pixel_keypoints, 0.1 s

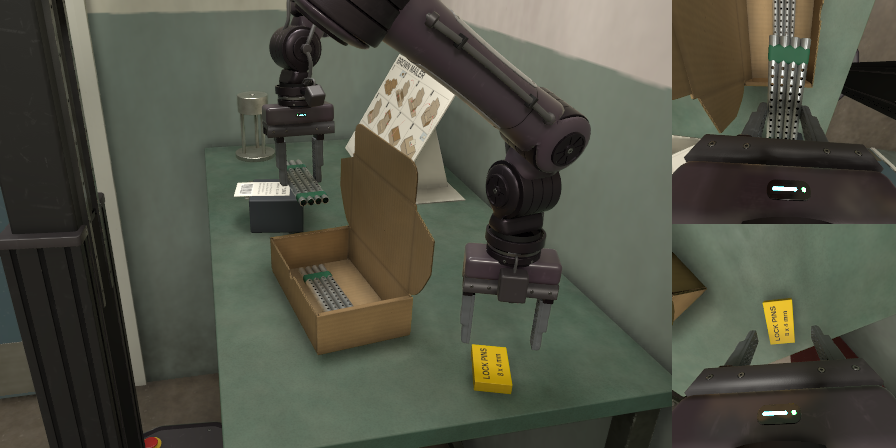R 214 144 792, 0 90 43, 99 7 -15, 77. L -60 -80 1030, 2 94 33, -96 11 -27, 47. Base. Camera 532, 1 -90 -43

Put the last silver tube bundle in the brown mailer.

R674543500625658500701669500 L465342458451455459485449458 B500500500
